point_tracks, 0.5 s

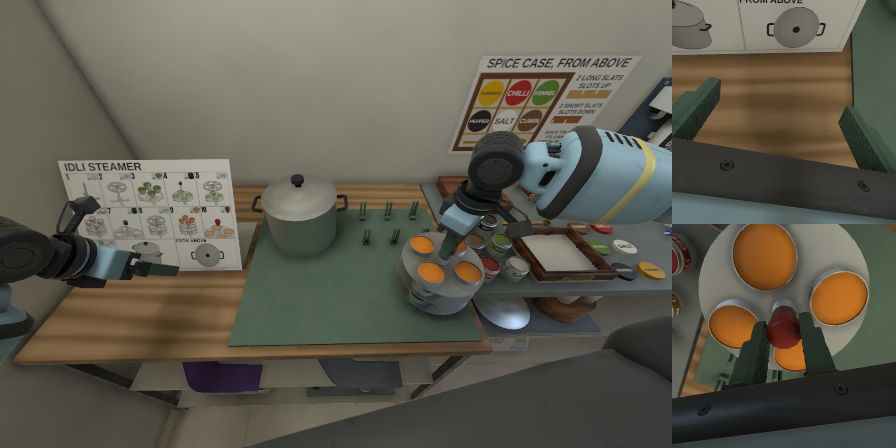R 244 50 515, 0 71 71, -74 47 -48, 28. L -390 85 494, 12 26 96, 97 16 -17, 110. Base. Head -12 45. Camera 571, 0 -71 -71
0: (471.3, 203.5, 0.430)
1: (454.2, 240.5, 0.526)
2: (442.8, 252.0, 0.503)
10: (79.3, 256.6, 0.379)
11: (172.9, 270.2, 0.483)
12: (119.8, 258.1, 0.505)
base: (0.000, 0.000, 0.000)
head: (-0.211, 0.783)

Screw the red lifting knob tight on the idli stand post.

0: (470.6, 203.5, 0.431)
1: (453.3, 247.7, 0.513)
2: (443.5, 245.1, 0.518)
